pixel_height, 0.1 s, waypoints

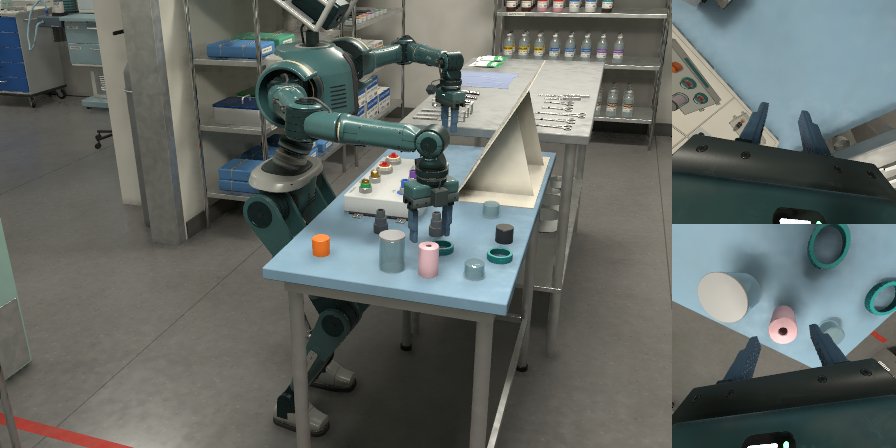R 189 629 1443, -1 100 0, 92 1 39, 69. L 351 614 2269, 0 100 -1, -39 1 92, 43. Base. Camera 728, -1 38 92, 100 3 0

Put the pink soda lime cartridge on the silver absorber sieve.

R428241078 L448126114500501500500 B499499500
